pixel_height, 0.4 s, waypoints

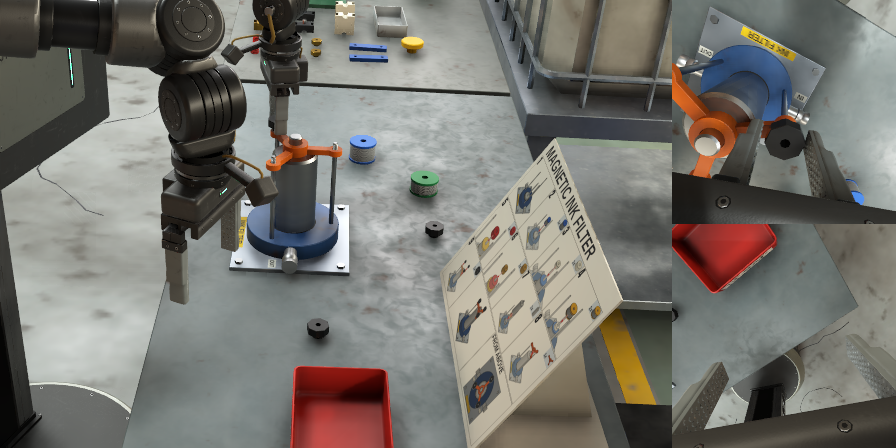R -118 664 962, 0 100 0, -39 0 -92, 110. L -59 749 1524, 0 100 0, -22 0 98, 39. Base. Camera 947, 3 53 85, 100 -5 0

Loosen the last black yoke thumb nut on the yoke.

R205264283 L278120198500620500500 B500500500
